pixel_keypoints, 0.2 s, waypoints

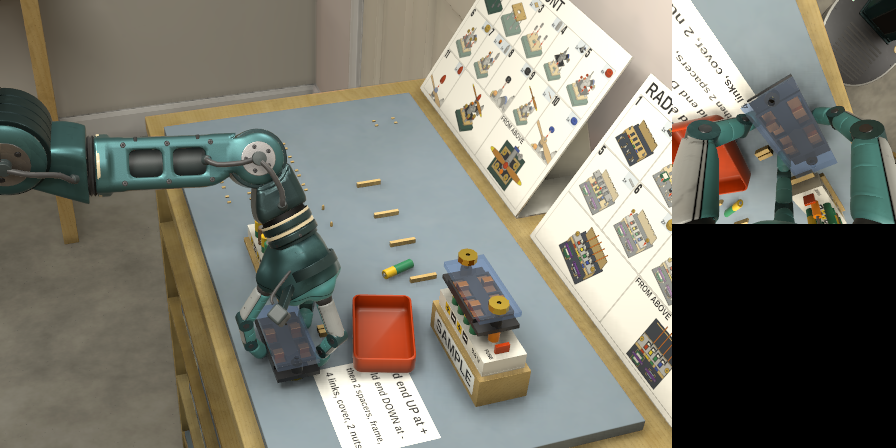R -48 141 1233, -4 80 61, -74 -43 51, 63, tips 0 -37 152, 39 23 153, -32 19 152. Base. Camera 1737, 2 -80 -61

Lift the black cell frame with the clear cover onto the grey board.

R462559500486698499435646501t500498500i502501500m498501500 B500500500
